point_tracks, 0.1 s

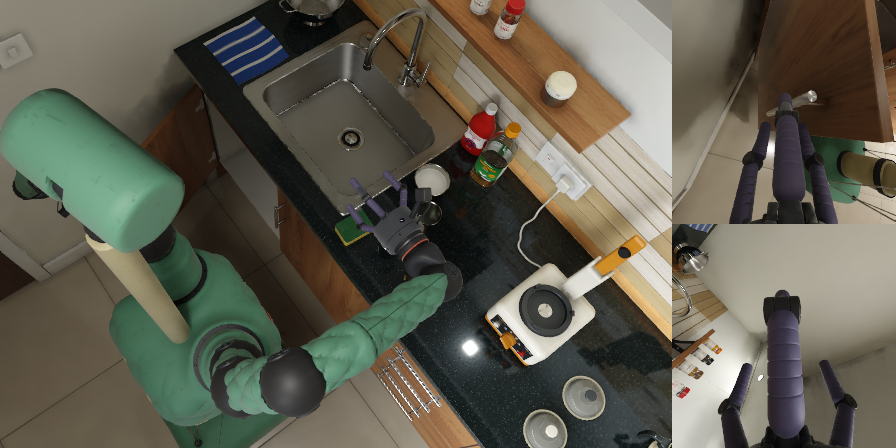R 50 -75 1190, -58 -74 35, -81 50 -31, 102. L -786 -132 2004, 55 -8 83, 82 -14 -55, 40. Camera 2508, 7 -39 -92
0: (398.3, 230.1, 1.149)
1: (384.9, 170.4, 1.209)
2: (335.4, 200.0, 1.171)
10: (64.0, 184.3, 1.904)
11: (102.9, 181.5, 1.987)
12: (92.0, 184.8, 2.021)

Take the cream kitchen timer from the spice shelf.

0: (398.4, 229.9, 1.147)
1: (385.0, 170.1, 1.208)
2: (335.4, 199.8, 1.170)
10: (63.9, 184.1, 1.903)
11: (102.8, 181.4, 1.986)
12: (91.9, 184.7, 2.020)
